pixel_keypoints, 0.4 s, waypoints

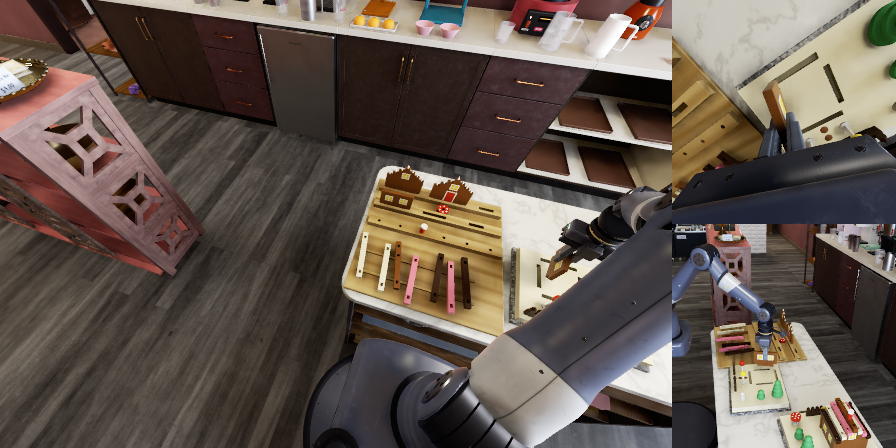R 602 94 709, -1 56 83, 80 50 -33, 10. Base. Camera 752, 0 -57 -82

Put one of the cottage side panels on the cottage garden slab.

R801544472753575471762580478 B500500500
